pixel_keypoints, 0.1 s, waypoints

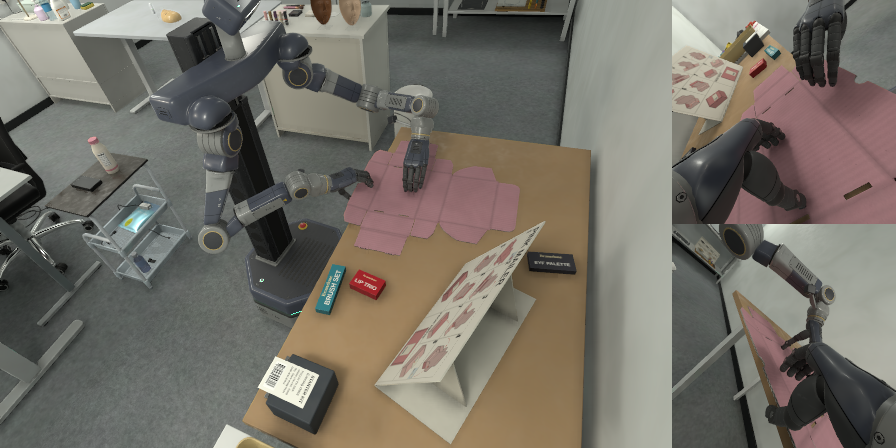R 81 -115 1334, 63 46 63, 65 -75 -10, 54, tips 17 12 124, 21 80 125, 4 80 125, -12 81 122, -27 83 109. L 257 -154 1342, 14 69 71, 37 -70 61, 85, tips 15 3 125, 21 -98 125, 4 -96 125, -12 -98 122, -27 -97 106. Base. Camera 1694, -13 -68 -72

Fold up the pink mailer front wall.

R504410471520449475531427478t498502500i500500500m500499500r500500500l500501500 L574394508578420510570452506t499499500i500500500m498488500r500500500l499499499 B500500500
